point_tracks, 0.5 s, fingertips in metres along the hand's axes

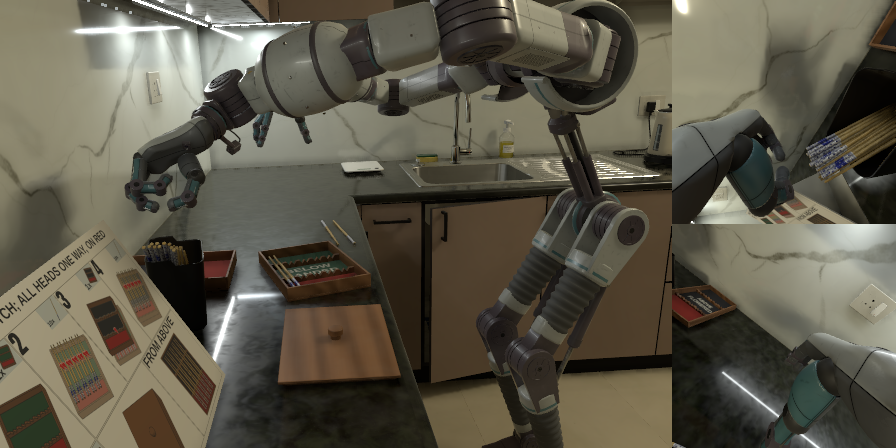R -156 -252 1687, 4 96 28, -98 9 -16, 119, tips 21 -14 152, 30 130 154, 6 130 155. L -287 -23 933, 9 88 -47, 99 -1 16, 2, tips 24 -42 133, 27 -74 135, 9 -55 93. Base. Camera 1284, -4 -96 -28
0: (280.2, 97.8, 1.653)
1: (305.9, 137.3, 1.698)
2: (259.6, 140.3, 1.676)
3 thumb: (0.021, -0.014, 0.152)
4 index: (0.030, 0.130, 0.154)
5 middle: (0.006, 0.130, 0.155)
10: (165.6, 149.7, 0.990)
11: (168.7, 208.9, 0.935)
12: (154.7, 209.0, 0.932)
13 thumb: (0.024, -0.042, 0.133)
14 index: (0.027, -0.074, 0.135)
15 middle: (0.009, -0.055, 0.093)
base: (0.000, 0.000, 0.000)

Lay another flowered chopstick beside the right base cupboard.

0: (280.5, 97.6, 1.653)
1: (306.1, 137.2, 1.697)
2: (259.7, 140.1, 1.675)
10: (163.2, 154.3, 1.001)
11: (168.5, 212.6, 0.947)
12: (154.9, 213.1, 0.943)
15 middle: (0.008, -0.054, 0.093)
